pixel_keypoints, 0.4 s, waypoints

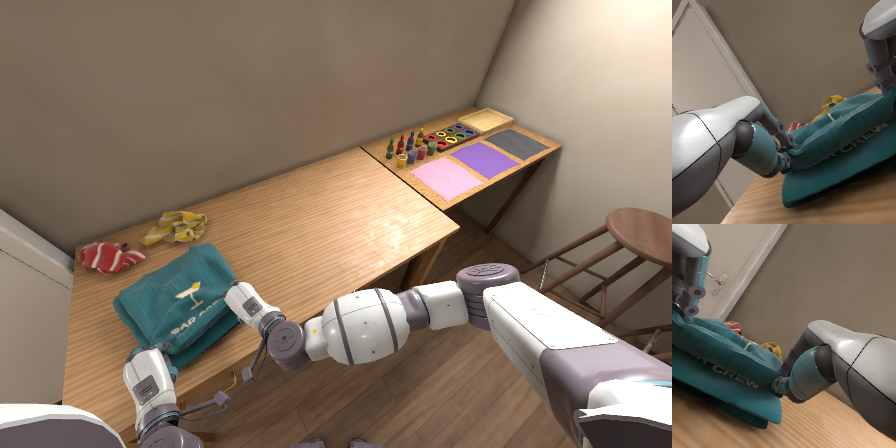R -280 207 696, -48 12 87, -52 -84 -17, 1, tips 26 43 153, 25 66 155, 7 62 155. L -428 316 596, -47 12 87, 52 84 16, 0, tips 20 -46 153, 39 -62 154, 5 -62 155. Base. Head 0 49. Camera 1545, 0 -66 -75

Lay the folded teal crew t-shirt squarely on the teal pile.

R409623500404614498402609500t499531487i504478490m500489494 L318730500329702500323693499t505470487i490517491m501512494 B500500500
